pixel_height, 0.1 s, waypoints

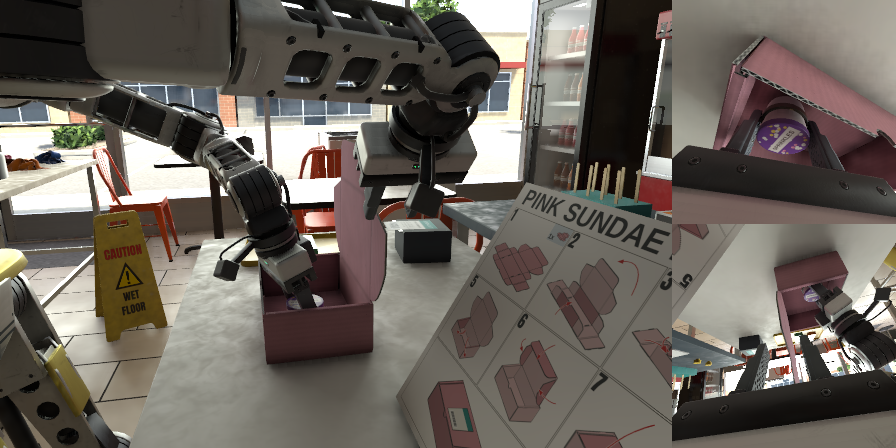R 64 121 536, -14 72 68, -98 -1 -19, 41. L -53 312 649, 29 95 15, -45 0 89, 57. Base. Camera 357, 0 25 97, 100 2 0

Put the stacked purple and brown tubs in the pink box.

R390206236500501500500 L305319032500500500498 B500500500
